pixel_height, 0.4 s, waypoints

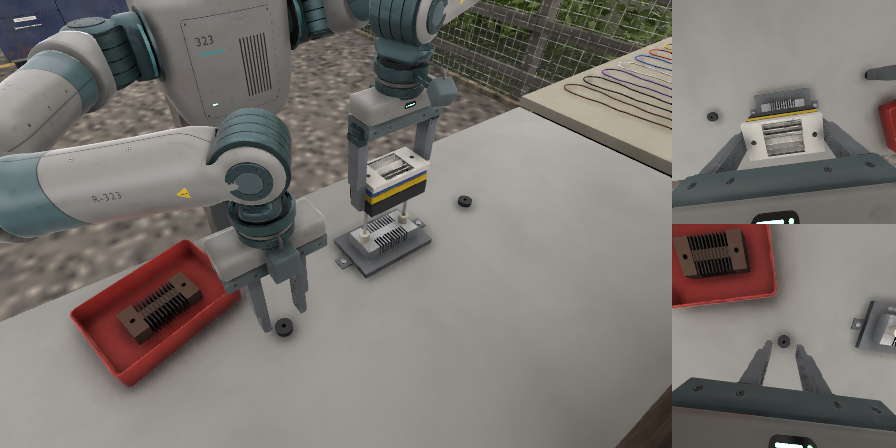R -80 457 294, -1 100 0, 83 0 56, 44. L 80 381 474, 0 100 0, -84 0 -55, 110. Base. Camera 512, -1 70 72, 100 1 0

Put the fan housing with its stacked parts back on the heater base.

L387192118500500500490 B500500500
